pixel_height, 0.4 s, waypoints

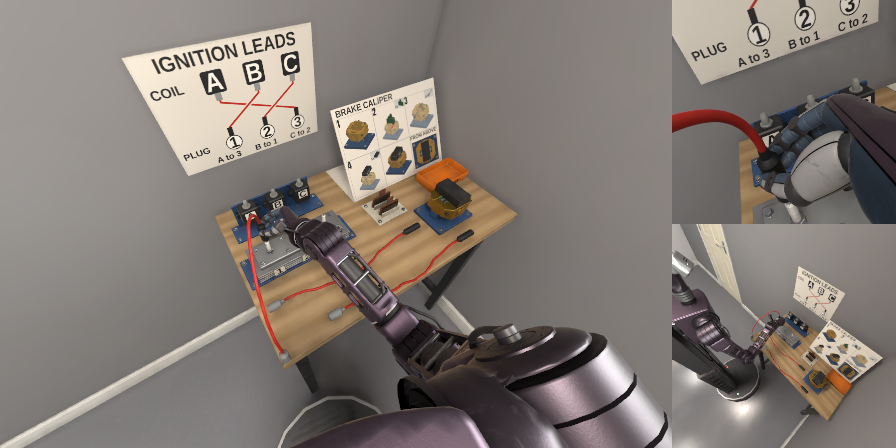R -174 513 398, -83 55 3, 3 -1 100, 11, tips 13 25 104, 21 49 106, 5 48 105, -8 36 47, -18 35 42. Base. Head -23 51. Camera 676, 0 78 62, 100 0 0

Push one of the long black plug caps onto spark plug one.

R265230147500500500489t502516495i498491497m500493497r500500500l500500500 B500500500 E500499
